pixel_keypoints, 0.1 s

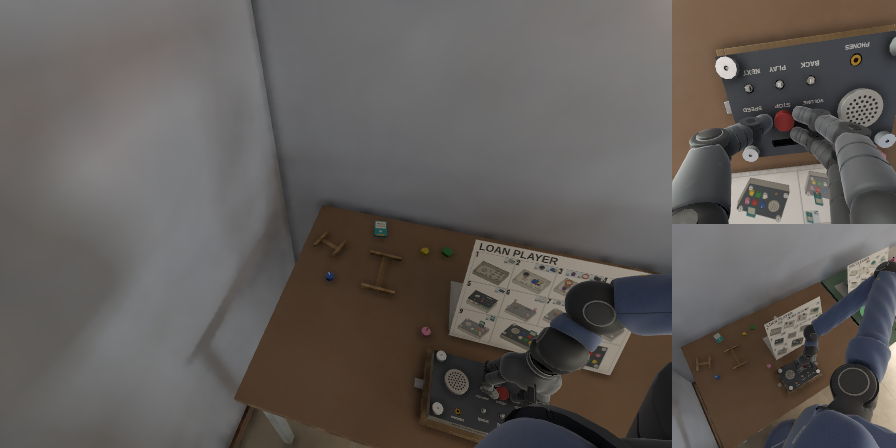R 405 400 775, 0 68 74, -89 -33 31, 24, tips 0 -27 177, 15 20 178, -15 20 178. Base. Camera 922, -1 -68 -74

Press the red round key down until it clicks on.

R691720492680754491657738494t500501500i500504500m500504500 B500500500
